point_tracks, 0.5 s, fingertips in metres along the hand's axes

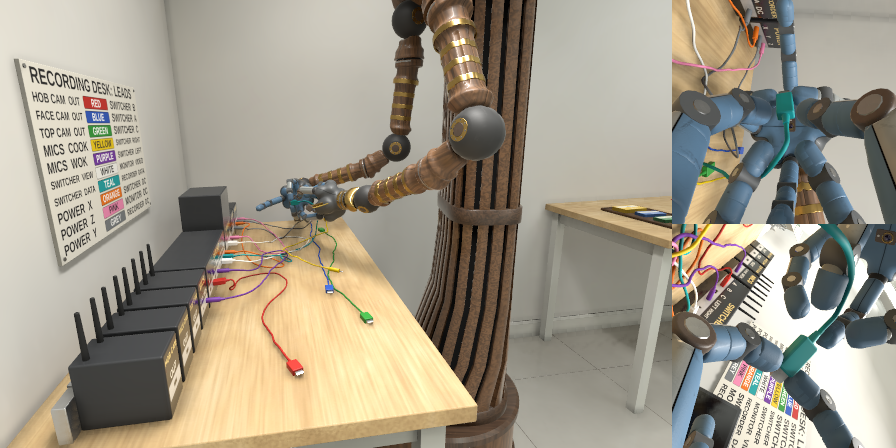R -155 -71 1393, -7 29 -96, -15 -95 -27, 12, tips 0 -15 162, 116 0 177, -2 16 162, -116 0 177. L -106 -75 1363, -70 -1 71, -60 -52 -61, 35, tips 0 28 179, 28 0 179, 0 -27 179, -27 0 179. Base. Camera 436, -3 -97 -25
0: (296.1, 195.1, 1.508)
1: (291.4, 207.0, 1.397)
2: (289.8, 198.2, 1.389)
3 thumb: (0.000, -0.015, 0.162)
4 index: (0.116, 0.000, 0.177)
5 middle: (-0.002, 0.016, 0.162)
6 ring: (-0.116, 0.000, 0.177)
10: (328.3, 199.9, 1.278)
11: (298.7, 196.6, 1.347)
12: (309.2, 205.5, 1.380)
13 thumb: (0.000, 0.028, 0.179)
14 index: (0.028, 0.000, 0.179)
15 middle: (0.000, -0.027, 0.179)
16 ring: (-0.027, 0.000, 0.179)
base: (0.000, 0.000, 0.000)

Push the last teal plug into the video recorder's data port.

0: (297.0, 198.7, 1.510)
1: (291.3, 205.5, 1.394)
2: (290.5, 199.9, 1.391)
3 thumb: (0.000, -0.009, 0.158)
5 middle: (0.000, 0.008, 0.157)
6 ring: (-0.116, 0.000, 0.176)
10: (319.9, 200.6, 1.293)
11: (292.8, 197.2, 1.368)
12: (302.9, 205.3, 1.398)
13 thumb: (0.000, 0.025, 0.179)
14 index: (0.025, 0.000, 0.179)
15 middle: (0.000, -0.026, 0.179)
16 ring: (-0.025, 0.000, 0.179)
